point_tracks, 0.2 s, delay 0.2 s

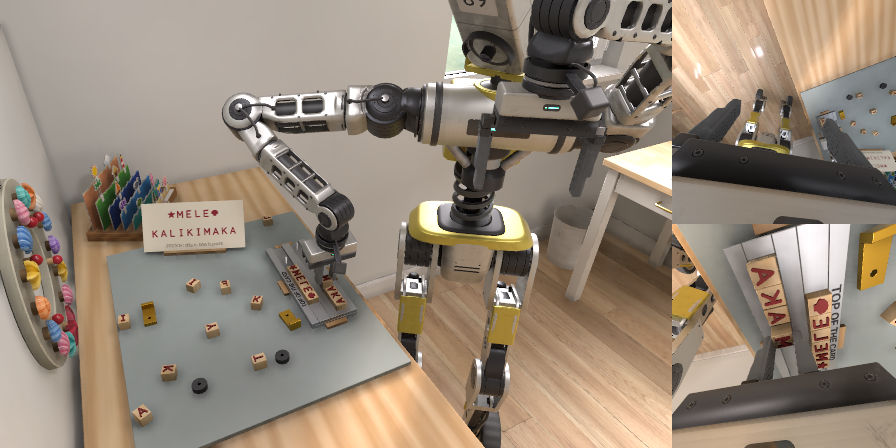R -24 122 1117, -11 70 71, -90 23 -37, 25. L 247 -54 622, -1 84 54, -99 -9 13, 110. Base. Camera 766, 0 -84 -54
0: (329.8, 240.7, 1.032)
1: (333.3, 272.9, 1.125)
2: (315.6, 278.2, 1.109)
10: (549.2, 88.5, 0.557)
11: (474.7, 176.9, 0.630)
12: (579.5, 184.8, 0.613)
base: (0.000, 0.000, 0.000)

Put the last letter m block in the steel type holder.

0: (330.7, 245.7, 1.033)
1: (329.5, 278.9, 1.121)
2: (321.3, 281.4, 1.114)
10: (549.3, 88.4, 0.557)
11: (474.7, 176.8, 0.630)
12: (579.5, 184.8, 0.613)
